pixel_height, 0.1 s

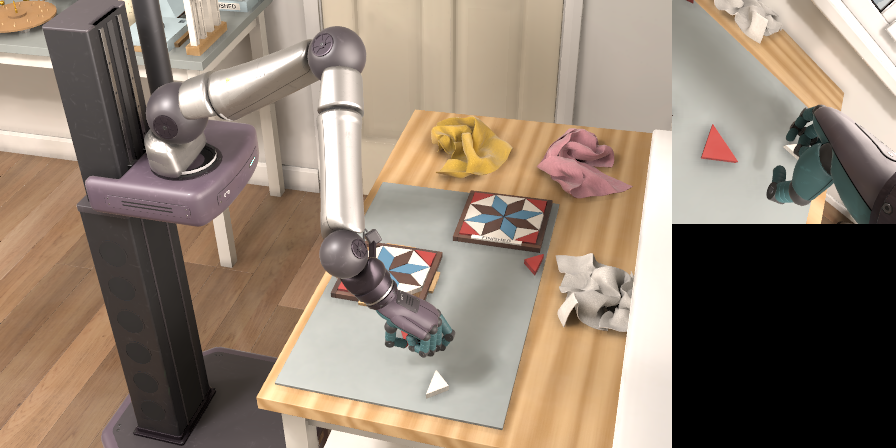R 67 1080 1155, 0 100 1, 98 1 -20, 22, tips 17 21 107, 17 72 108, 6 44 74, -10 41 66, -21 39 60. Base. Camera 1123, -4 57 82, 100 7 0

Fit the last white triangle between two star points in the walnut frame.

R435372033499516499500t499500500i499499500m500500499r500500499l500500500
